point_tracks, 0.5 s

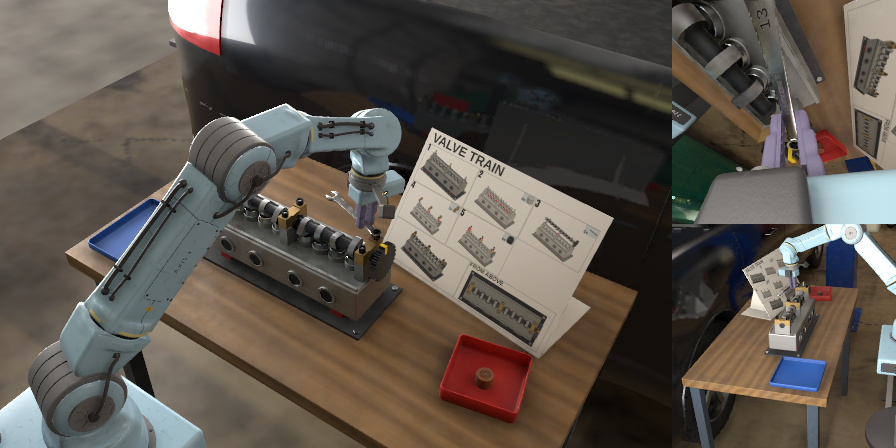R 52 -6 1311, -7 80 60, 83 -28 47, 12. Base. Camera 1030, 0 -77 -64
0: (367.7, 167.3, 1.240)
1: (355.1, 222.1, 1.303)
2: (368.4, 217.6, 1.318)
base: (0.000, 0.000, 0.000)

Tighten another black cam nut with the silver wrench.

0: (369.9, 169.0, 1.240)
1: (359.1, 220.9, 1.312)
2: (368.3, 218.6, 1.320)
